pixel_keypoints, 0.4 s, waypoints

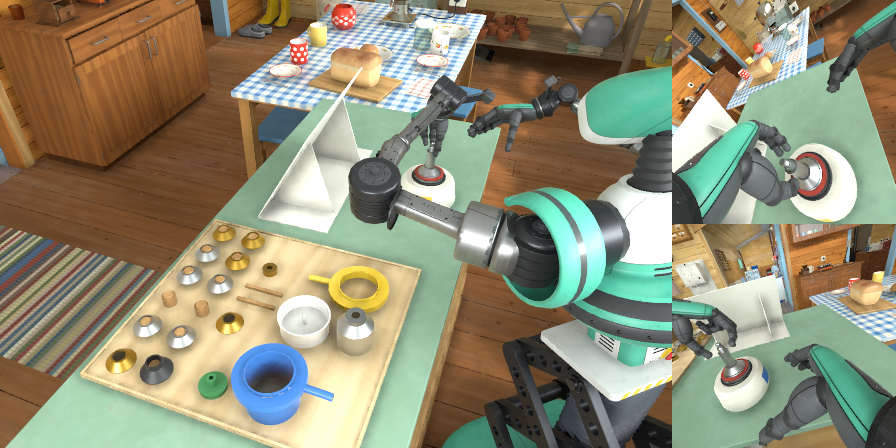R 414 -229 1427, -57 82 2, -68 -48 55, 96, tips 15 -12 123, 21 106 124, 4 106 125, -13 107 122, -28 104 102. L 245 -199 1349, 2 77 64, 16 62 -76, 40, tips 15 -19 124, 24 -74 126, 7 -74 125, -10 -40 66, -21 -39 58. Base. Camera 858, 0 -78 -63

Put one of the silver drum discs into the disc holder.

R677317500t500500500 L586310463588387463577367468t500501500i500500500m500500500r500500500l500500500 B500500500
